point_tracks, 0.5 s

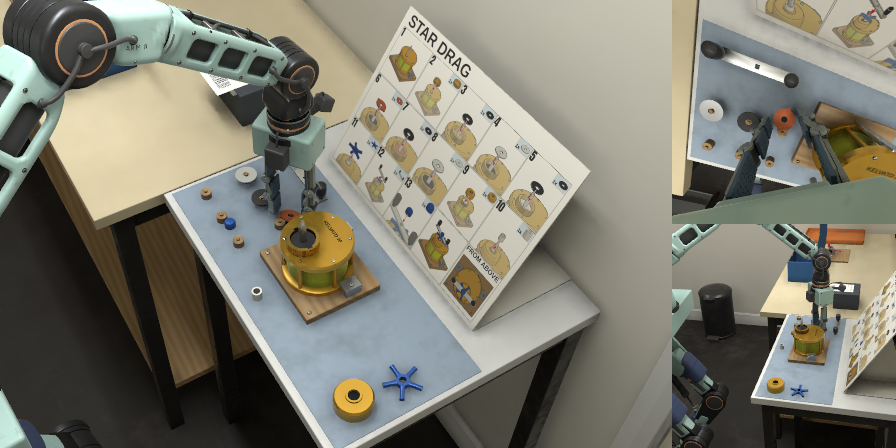R -73 -29 1398, -2 67 75, 91 32 -26, 45. Base. Camera 1857, 1 -65 -76
0: (288.4, 151.2, 1.308)
1: (271.7, 198.8, 1.406)
2: (308.0, 211.4, 1.389)
base: (0.000, 0.000, 0.000)

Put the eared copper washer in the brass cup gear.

0: (288.6, 153.8, 1.312)
1: (275.7, 202.5, 1.409)
2: (304.1, 212.4, 1.395)
